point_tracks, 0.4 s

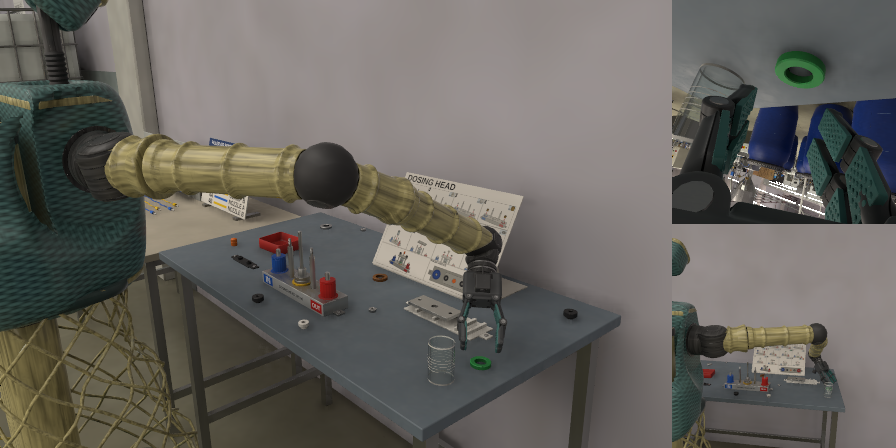R 301 240 1224, -14 84 -52, 98 4 -20, 58. Base. Camera 668, -4 -95 -30
0: (480.9, 286.9, 1.287)
1: (461.0, 337.5, 1.232)
2: (499.9, 340.4, 1.217)
base: (0.000, 0.000, 0.000)

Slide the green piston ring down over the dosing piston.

0: (481.1, 290.0, 1.289)
1: (461.3, 340.6, 1.234)
2: (500.1, 343.5, 1.219)
